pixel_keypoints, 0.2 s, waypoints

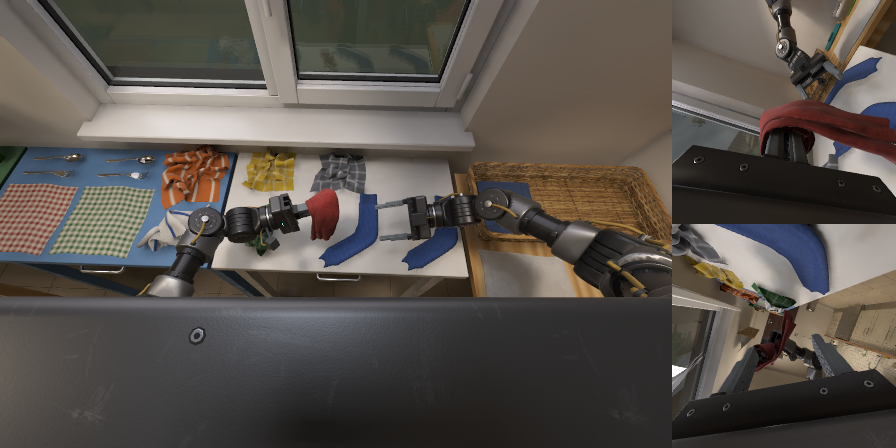R 124 -4 740, -96 13 24, 16 98 9, 75. L -34 -45 688, 97 -23 3, 9 49 87, 3. Base. Head 0 64. Camera 1604, 0 -44 -90

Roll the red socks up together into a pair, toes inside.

R589487506542473506547524491 L442486484489473488488466475 B500500500
